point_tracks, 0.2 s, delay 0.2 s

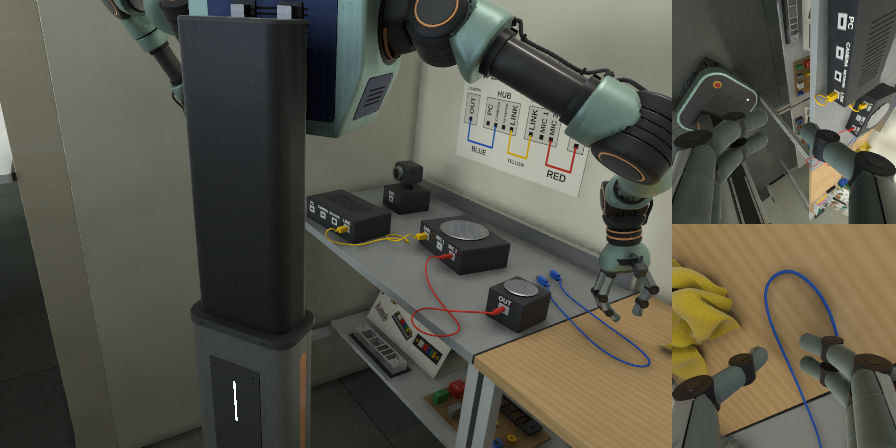R 578 172 1007, 17 95 28, -98 14 13, 28, tips 0 -23 145, 12 22 147, -12 22 146. L -244 -132 1402, 54 82 20, 83 -56 4, 30, tips 0 24 146, 12 -23 147, -12 -23 147. Base. Camera 608, 3 -92 -39
0: (623.2, 253.3, 0.974)
1: (636.6, 307.6, 1.004)
2: (611.3, 310.5, 1.010)
3: (0.000, -0.023, 0.145)
4: (0.012, 0.022, 0.147)
5: (-0.012, 0.022, 0.146)
10: (222.1, 139.0, 1.378)
11: (254.7, 170.7, 1.403)
12: (239.8, 180.6, 1.400)
13: (0.000, 0.024, 0.146)
14: (0.012, -0.023, 0.147)
15: (-0.012, -0.023, 0.147)
base: (0.000, 0.000, 0.000)

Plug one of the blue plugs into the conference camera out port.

0: (590.5, 239.7, 1.056)
1: (593.5, 287.2, 1.108)
2: (572.6, 290.1, 1.104)
3: (0.000, -0.024, 0.145)
10: (222.1, 139.1, 1.378)
11: (254.9, 170.7, 1.403)
12: (239.8, 180.7, 1.400)
